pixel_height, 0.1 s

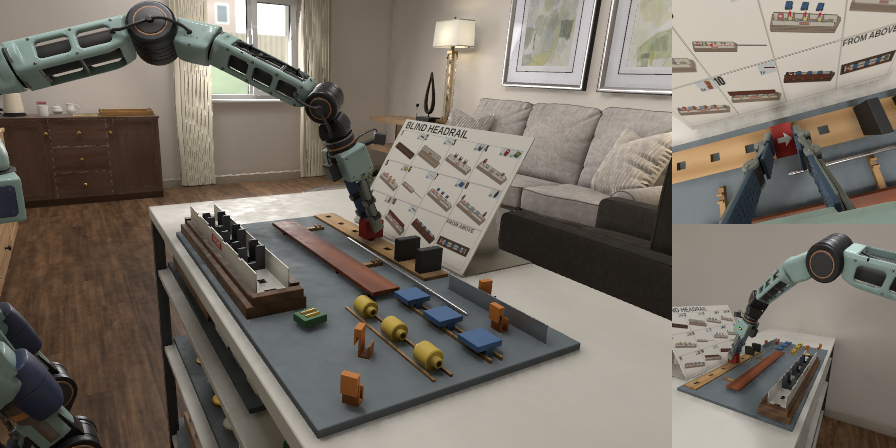R 84 306 1067, 37 91 20, 47 0 -88, 29. Base. Camera 371, 1 28 96, 100 -2 0

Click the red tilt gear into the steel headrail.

R363206095500500500472 B500500500
